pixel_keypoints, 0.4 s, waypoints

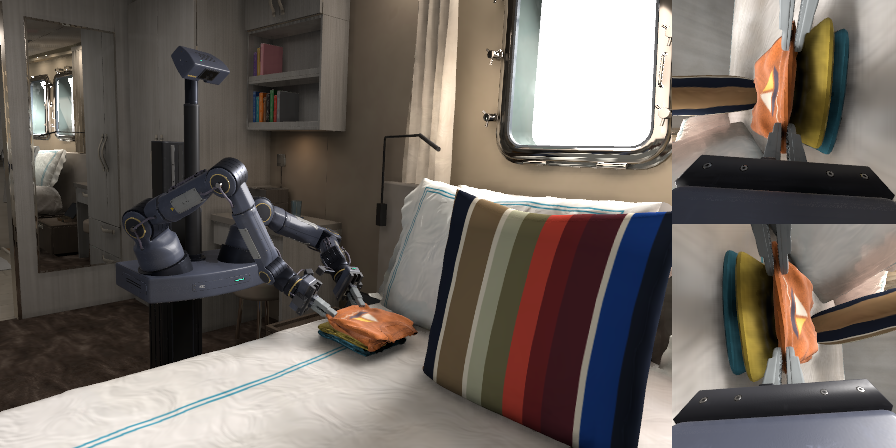R -14 263 1449, 79 56 -25, 40 -78 -47, 6. L 73 251 1540, 37 61 -70, -40 78 47, 7. Base. Camera 548, 3 -99 -15

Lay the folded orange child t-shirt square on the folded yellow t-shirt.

R462599503492639502494633505 L507582503520626502522619505 B500500500
